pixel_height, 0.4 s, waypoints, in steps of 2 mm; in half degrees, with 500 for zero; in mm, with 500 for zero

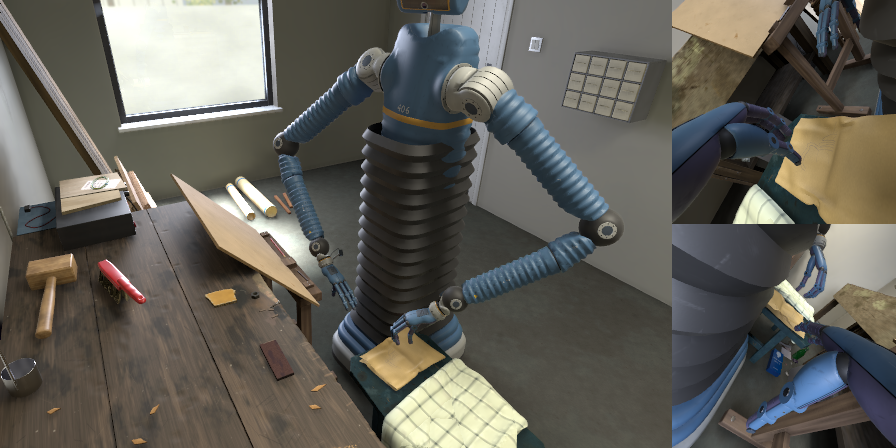R 30 1159 1449, 14 98 -16, 49 -21 -85, 116, tips 16 -20 141, 26 152 119, 4 172 118, -17 156 119. L 268 1098 1150, -18 98 -3, 98 18 -2, 33, tips 15 -33 144, 23 -81 142, 6 -82 142, -10 -82 138. Camera 1569, 0 48 88, 100 -1 0

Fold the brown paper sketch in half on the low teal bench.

R339298205500500500500t500500500i500500500m500500500r500499500 L420334244502457510499t500500500i500500500m500501500r500500500
